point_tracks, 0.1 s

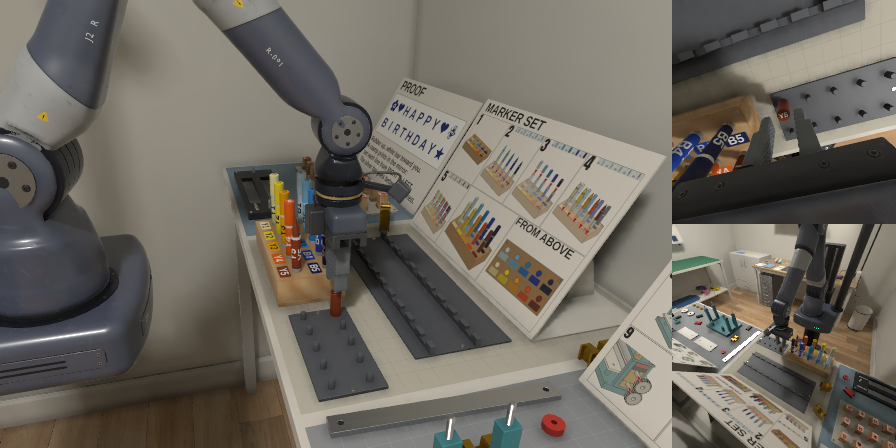R 1 77 741, -2 92 40, 28 39 -88, 26. Base. Camera 441, 2 -91 -41
0: (337.9, 199.2, 0.693)
1: (331.4, 268.2, 0.761)
2: (340.4, 283.4, 0.720)
base: (0.000, 0.000, 0.000)

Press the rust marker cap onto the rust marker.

0: (337.5, 198.9, 0.693)
1: (331.3, 268.0, 0.761)
2: (340.3, 283.1, 0.720)
